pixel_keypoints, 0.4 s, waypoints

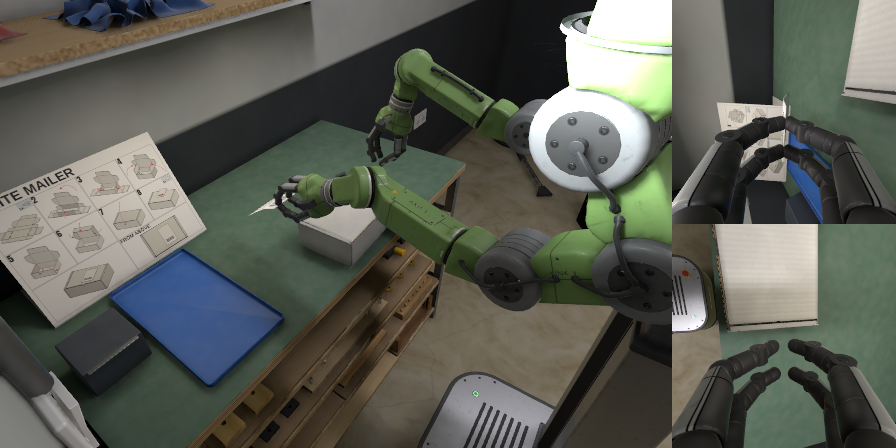R 126 -184 1132, -23 75 62, -80 -51 32, 9, tips 18 -12 146, 18 12 147, -18 12 147, -18 -12 147. L -119 -55 957, -71 6 70, 41 85 34, 0, tips 18 6 143, 18 -4 142, -18 -5 143, -18 6 143. Base. Camera 727, -4 -78 -62

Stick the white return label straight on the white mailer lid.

R550336493545401493534392496i500500500m500500500r500499500 L544438525507454523504443523t500485491i500524485m500525484r500475484 B500500500
